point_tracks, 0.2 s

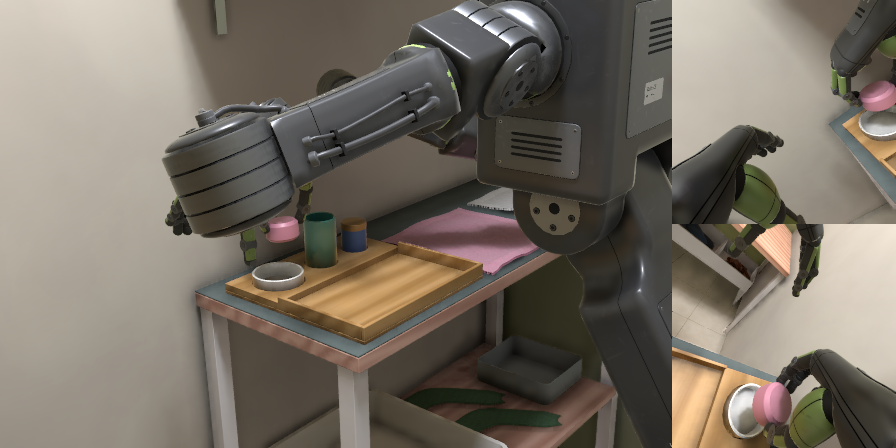R -88 -7 1312, -5 88 48, -89 18 -42, 45, tips 15 15 124, 24 77 126, 5 74 125, -10 43 56, -22 42 51. L -157 22 1125, -11 89 44, 73 38 -57, 96, tips 15 12 123, 21 -106 124, 4 -106 125, -13 -107 122, -28 -104 102. Base. Camera 544, -4 -94 -33
0: (281.5, 149.5, 1.255)
1: (298.5, 215.0, 1.326)
2: (261.0, 222.2, 1.299)
3: (0.015, 0.015, 0.124)
4: (0.024, 0.077, 0.126)
5: (0.005, 0.074, 0.125)
6: (-0.010, 0.043, 0.056)
7: (-0.022, 0.042, 0.051)
10: (224.8, 158.3, 1.071)
11: (248.7, 256.2, 1.091)
12: (193.7, 223.4, 1.158)
13: (0.015, 0.012, 0.123)
14: (0.021, -0.106, 0.124)
15: (0.004, -0.106, 0.125)
16: (-0.013, -0.107, 0.122)
17: (-0.028, -0.104, 0.102)
base: (0.000, 0.000, 0.000)

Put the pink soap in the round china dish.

0: (279.7, 168.0, 1.268)
1: (292.2, 233.0, 1.336)
2: (263.5, 238.6, 1.315)
3: (0.017, 0.037, 0.120)
4: (0.023, 0.065, 0.124)
5: (0.006, 0.065, 0.123)
6: (-0.010, 0.044, 0.055)
7: (-0.021, 0.042, 0.051)
10: (225.3, 157.9, 1.072)
11: (249.1, 255.9, 1.092)
12: (194.2, 223.0, 1.158)
